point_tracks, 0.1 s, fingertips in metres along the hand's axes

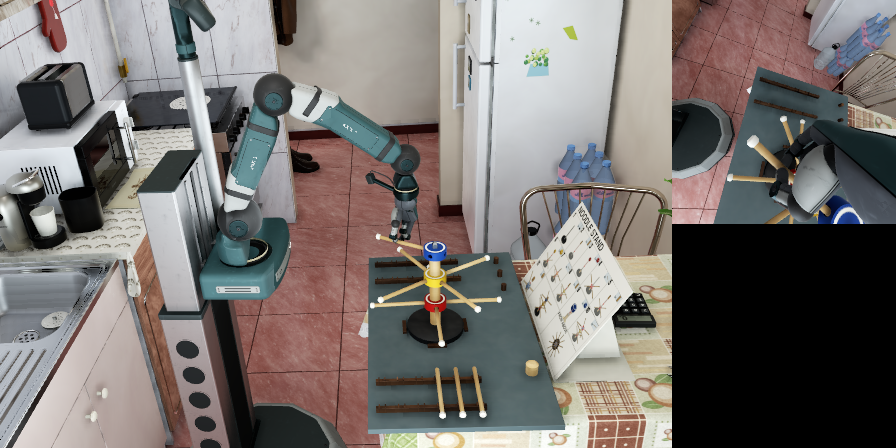R 157 55 1780, -27 96 -3, 49 16 86, 0, tips 18 37 105, 19 55 108, 6 45 62. Base. Camera 1192, -8 -87 -50
0: (407.6, 199.8, 1.784)
1: (393.8, 243.5, 1.772)
2: (396.9, 244.5, 1.789)
3 thumb: (0.018, 0.037, 0.105)
4 index: (0.019, 0.055, 0.108)
5 middle: (0.006, 0.045, 0.062)
base: (0.000, 0.000, 0.000)

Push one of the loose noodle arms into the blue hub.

0: (406.8, 199.6, 1.785)
1: (393.1, 243.3, 1.773)
2: (396.2, 244.3, 1.790)
3 thumb: (0.018, 0.055, 0.094)
4 index: (0.024, 0.034, 0.089)
